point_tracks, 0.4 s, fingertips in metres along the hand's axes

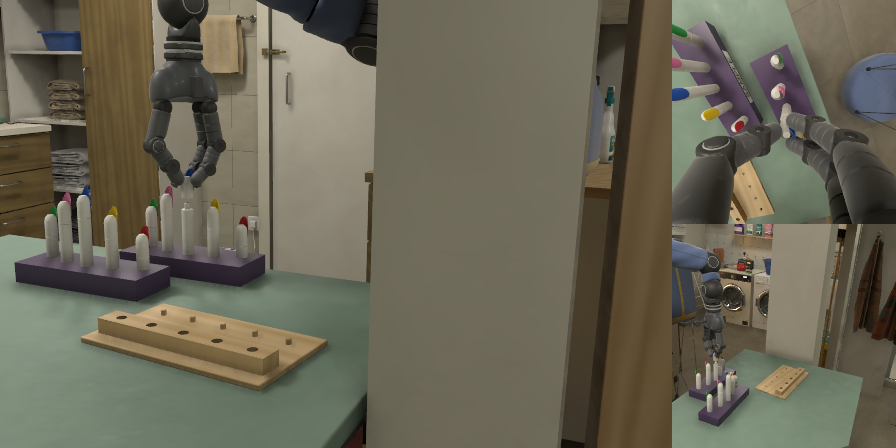R -244 -82 1135, -3 98 18, 76 -10 64, 3, tips 0 -14 176, 15 12 178, -15 13 178. Camera 341, 2 -98 -22
0: (183.0, 96.8, 1.113)
1: (177.1, 172.8, 1.128)
2: (190.1, 172.0, 1.143)
3 thumb: (0.000, -0.014, 0.176)
4 index: (0.015, 0.012, 0.178)
5 middle: (-0.015, 0.013, 0.178)

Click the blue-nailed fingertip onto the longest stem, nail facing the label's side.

0: (180.9, 104.2, 1.115)
1: (177.2, 180.0, 1.132)
2: (188.5, 179.1, 1.145)
3 thumb: (0.000, -0.003, 0.172)
4 index: (0.015, 0.003, 0.174)
5 middle: (-0.015, 0.003, 0.174)
